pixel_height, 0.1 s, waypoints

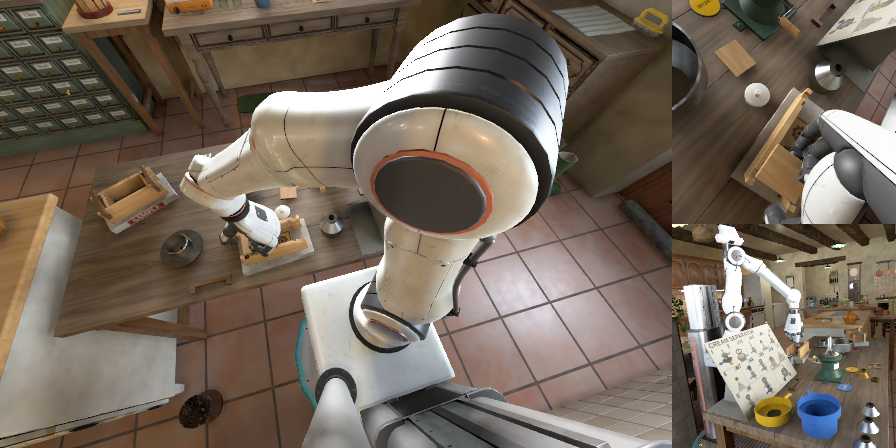R -255 643 289, -52 84 -17, 79 55 28, 38, tips 21 26 166, 21 107 167, 9 62 105, -14 57 94, -30 55 84. Base. Camera 739, 0 88 47, 100 0 0

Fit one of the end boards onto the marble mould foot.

R243239111500500500500t499501501i500500500m500500499r501499499l500500500 B500500500
